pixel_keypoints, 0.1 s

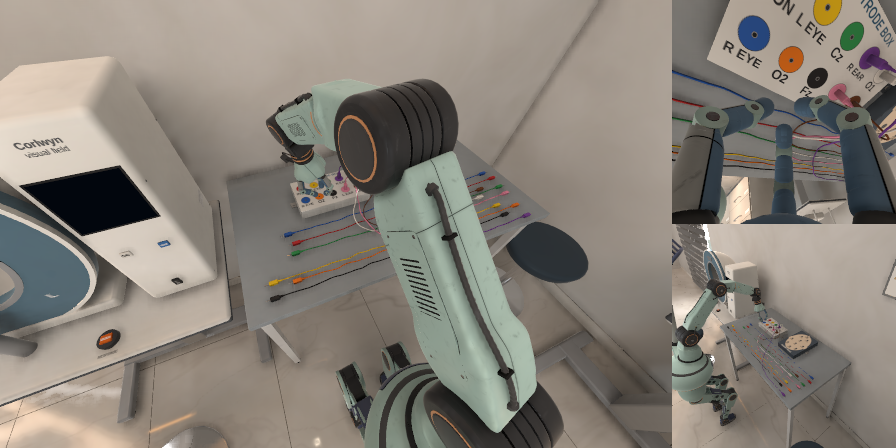R -49 -109 744, 24 46 85, 86 -52 4, 23, tips 0 -19 146, 17 10 147, -17 10 147. Base. Head -22 52. Camera 629, 0 -61 -79

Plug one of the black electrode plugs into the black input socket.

R473421462472469458487459469t500500500i500500500m500500500 B500500500
